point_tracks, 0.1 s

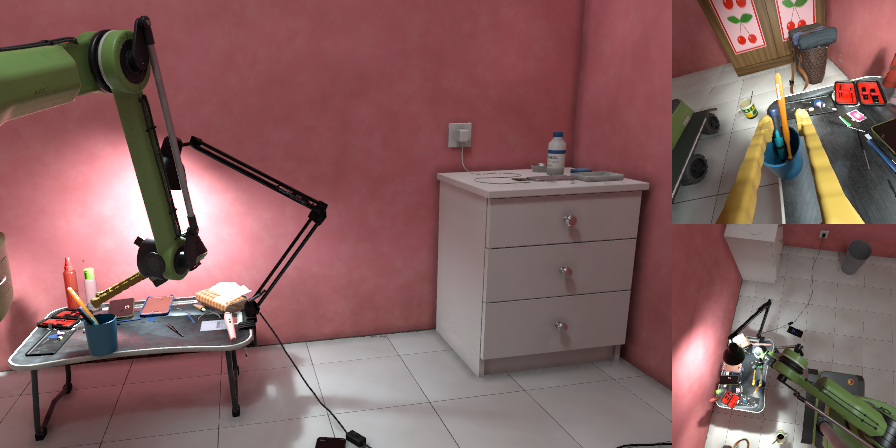R -599 190 1362, -86 50 -4, -16 -19 97, 32. Camera 859, -2 -97 -23
0: (141.2, 273.6, 1.367)
1: (97.1, 300.9, 1.336)
2: (102.5, 294.1, 1.387)

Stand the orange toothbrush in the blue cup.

0: (147.7, 262.2, 1.366)
1: (103.6, 288.9, 1.337)
2: (109.1, 282.6, 1.388)
